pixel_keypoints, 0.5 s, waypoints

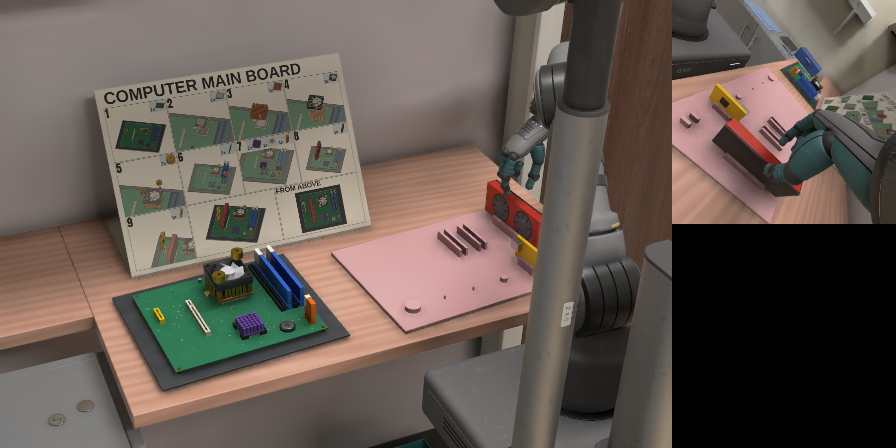R 300 -62 1758, -2 86 52, -88 23 -41, 20, tips 13 17 104, 13 62 106, 5 37 62. Base. Camera 1831, 1 -85 -52

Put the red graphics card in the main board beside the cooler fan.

R685368508687462508667470508t500500500i500500500m500500500 B500500500
